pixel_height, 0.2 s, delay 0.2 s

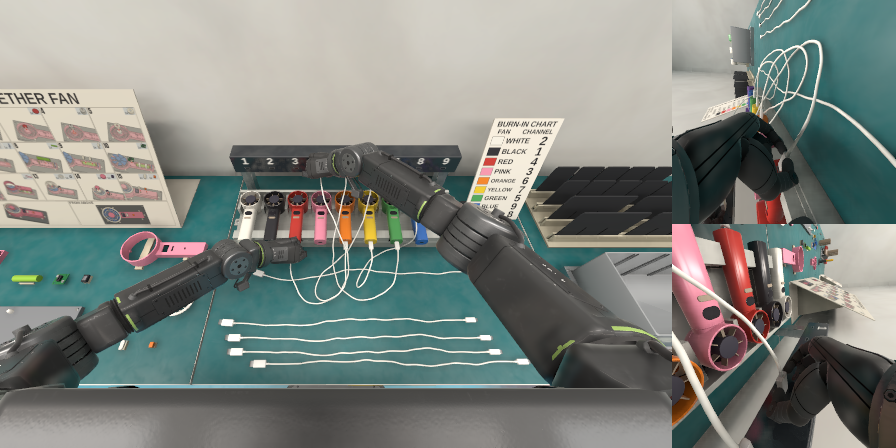R -45 554 551, -1 73 69, -100 6 -8, 13, tips 14 21 90, 14 58 92, 5 37 62, -8 34 55, -18 33 50. L -115 653 355, 6 74 67, -100 0 9, 2, tips 15 -28 90, 16 -48 92, 5 -37 53, -8 -36 47, -18 -35 43. Base. Head 0 56. Camera 695, 0 83 56, 100 0 0

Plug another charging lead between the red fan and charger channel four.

R319171142500500500501t500499500i500500500m500500500r500500500l500500499 L293251043500500500498t502484490i504516489m500500500r500500500l501501501 B500500500
